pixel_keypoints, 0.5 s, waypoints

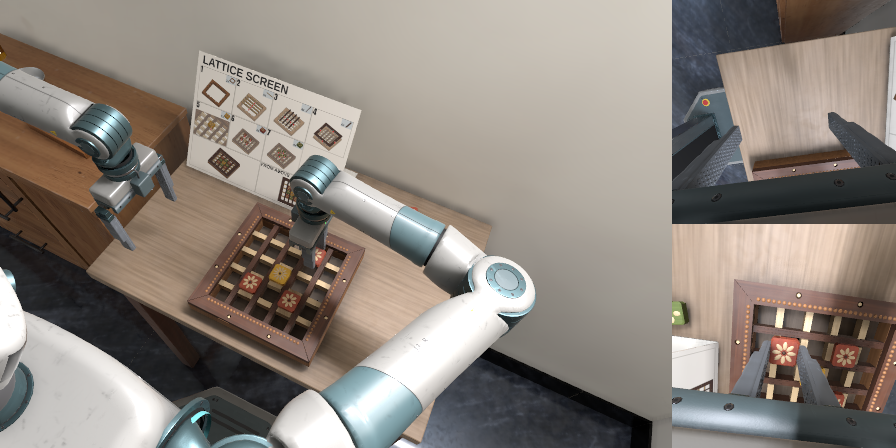R -47 66 975, -5 54 84, -43 75 -50, 39. L -394 -11 935, -5 54 84, 42 -75 51, 128. Base. Camera 940, 5 -54 -84

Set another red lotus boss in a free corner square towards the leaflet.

R472513518477543513468568518 L296438501336454501291530501 B500500500
